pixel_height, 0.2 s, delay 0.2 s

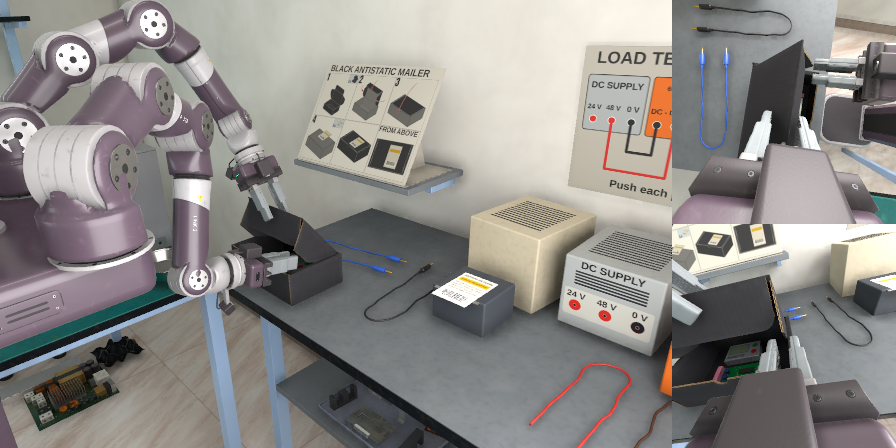R -124 475 967, 73 20 65, 66 2 -75, 18. L -157 407 1085, 38 86 -34, -75 7 -66, 36. Base. Camera 579, -2 38 93, 100 5 0

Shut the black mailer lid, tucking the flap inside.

R316265119485480497500 L273214165504500495498 B500500500
